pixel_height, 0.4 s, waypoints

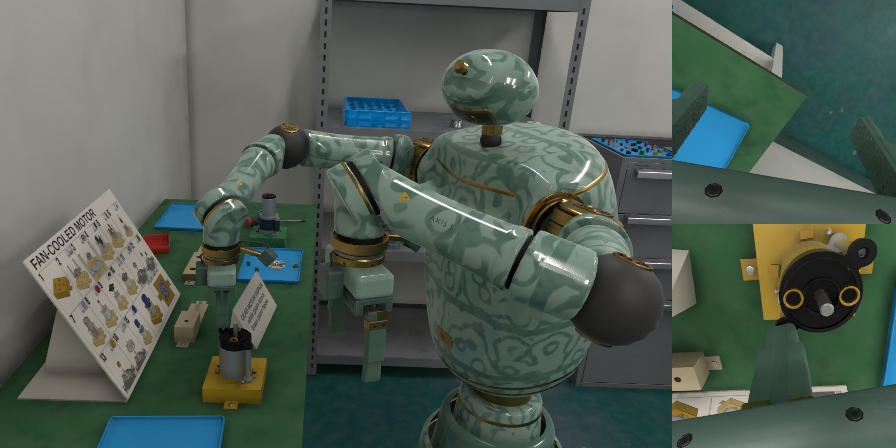R -184 547 991, -1 100 1, 18 1 -98, 0. L 41 402 675, 0 100 0, 34 0 -94, 110. Base. Camera 672, 2 33 94, 100 -5 0

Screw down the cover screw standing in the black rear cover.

R222323115499546500500 L352345269500500500500
